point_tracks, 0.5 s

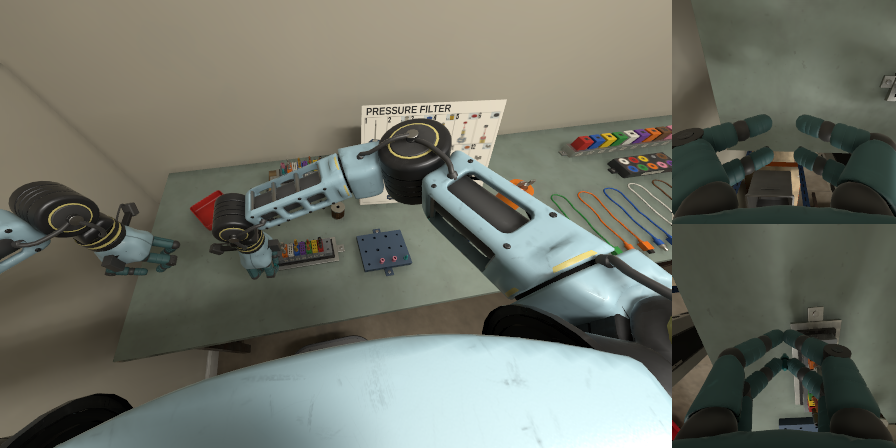R -175 107 576, 0 53 85, -9 -85 53, 0, tips 19 -7 131, 19 6 130, -19 11 131, -19 -9 131. L -405 94 512, 0 53 85, 98 -16 10, 20, tips 19 18 109, 19 -18 109, -19 -18 109, -19 18 109. Base. Head -11 58. Camera 623, 0 -52 -85
0: (252.1, 243.6, 0.474)
1: (266.6, 268.3, 0.571)
2: (267.1, 260.9, 0.581)
3: (0.019, -0.007, 0.131)
4: (0.019, 0.006, 0.130)
5: (-0.019, 0.011, 0.131)
6: (-0.019, -0.009, 0.131)
10: (114.2, 240.1, 0.410)
11: (167.2, 262.7, 0.515)
12: (148.7, 265.8, 0.510)
13: (0.019, 0.018, 0.109)
14: (0.019, -0.018, 0.109)
15: (-0.019, -0.018, 0.109)
16: (-0.019, 0.018, 0.109)
base: (0.000, 0.000, 0.000)
head: (-0.190, 1.016)

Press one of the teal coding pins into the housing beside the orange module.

0: (252.7, 233.4, 0.487)
1: (266.8, 259.2, 0.584)
2: (267.3, 252.1, 0.594)
3: (0.019, -0.005, 0.130)
4: (0.019, 0.003, 0.129)
5: (-0.019, 0.005, 0.129)
6: (-0.019, -0.003, 0.128)
10: (114.1, 240.2, 0.410)
11: (167.1, 262.8, 0.514)
12: (148.6, 265.9, 0.510)
16: (-0.019, 0.018, 0.108)
